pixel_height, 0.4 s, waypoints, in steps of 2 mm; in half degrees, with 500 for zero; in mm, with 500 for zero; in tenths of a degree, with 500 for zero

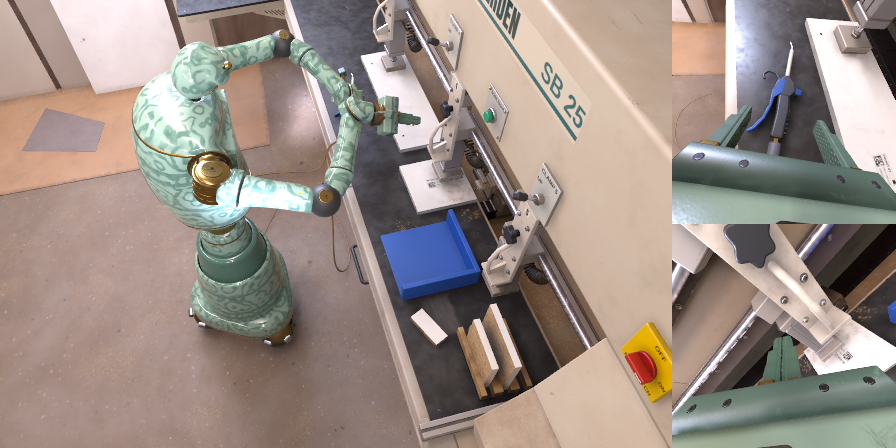R 199 1179 1211, 91 37 16, -6 51 -86, 0. L -4 1381 1546, 6 70 71, 100 0 -8, 85. Base. Camera 2379, -3 82 58, 100 4 0

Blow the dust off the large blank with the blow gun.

R418147537528522534505 L348097499500500500500 B500500500
